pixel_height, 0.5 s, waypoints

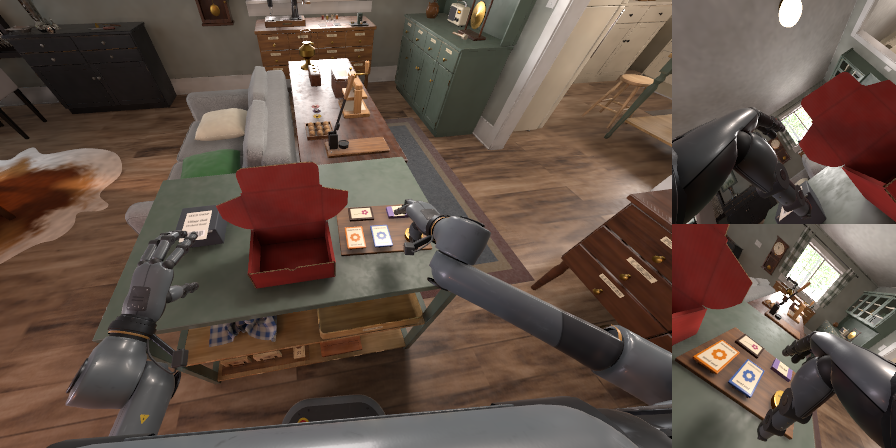R 190 516 413, -5 97 26, -13 -26 96, 96, tips 17 -11 122, 29 105 124, 6 106 125, -18 106 121. L -315 457 276, 6 56 82, -4 83 -56, 96, tips 17 13 122, 29 -106 123, 6 -107 125, -18 -107 121. Base. Head -4 50. Camera 650, 0 77 64, 100 0 0

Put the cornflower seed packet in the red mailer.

R381224070472504497500t500500500i500500500m500500500r500501500 L189261192500500500500t500500500m500500500 B500500500
